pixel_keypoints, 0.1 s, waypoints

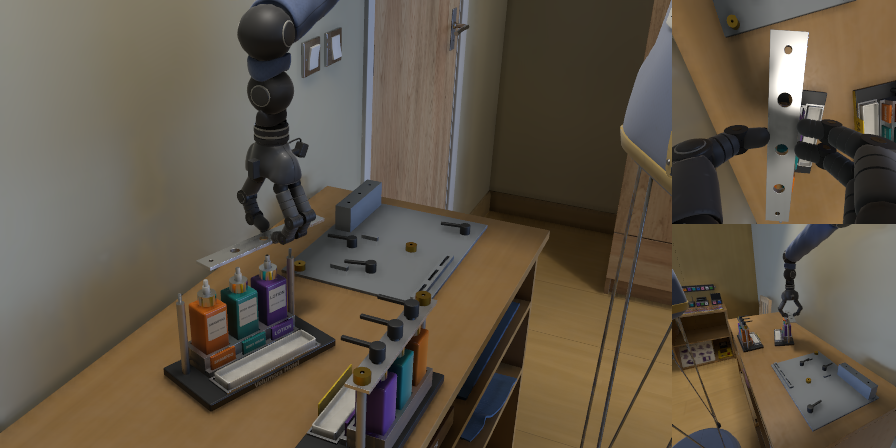R -111 18 1438, -1 90 43, 72 30 -62, 30, tips 0 -28 159, 15 24 160, -15 24 160. Base. Camera 841, 1 -90 -43

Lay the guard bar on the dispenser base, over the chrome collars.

R418437473413527471427537476t500510495i500492497m500492497 B500500500
